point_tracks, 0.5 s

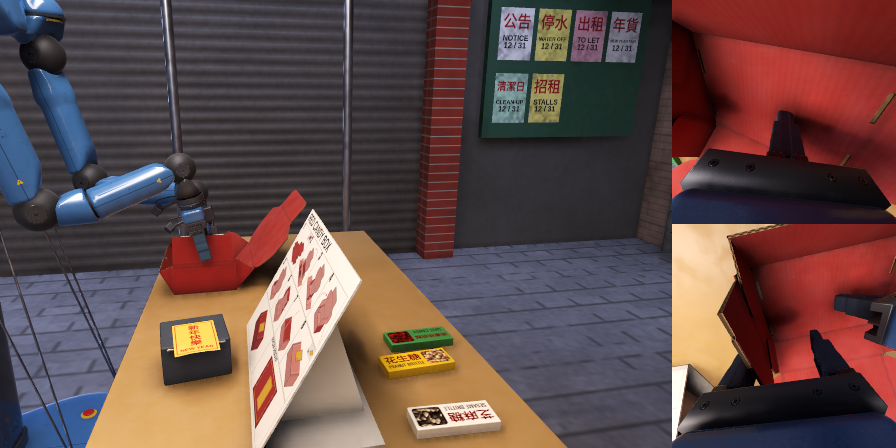R -342 68 1271, 18 92 35, -23 -31 92, 70. L -370 125 1408, 20 97 -10, -15 13 98, 0. Base. Camera 502, 1 -97 -26
0: (191.4, 206.5, 1.229)
1: (204.3, 255.3, 1.229)
2: (204.9, 243.1, 1.313)
10: (200.5, 225.7, 1.419)
11: (208.1, 266.1, 1.418)
12: (207.4, 265.8, 1.398)
base: (0.000, 0.000, 0.000)

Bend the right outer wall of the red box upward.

0: (193.9, 212.0, 1.269)
1: (206.2, 259.4, 1.271)
2: (206.6, 246.9, 1.353)
10: (200.7, 229.3, 1.421)
11: (208.3, 269.7, 1.420)
12: (207.6, 269.5, 1.400)
base: (0.000, 0.000, -0.001)
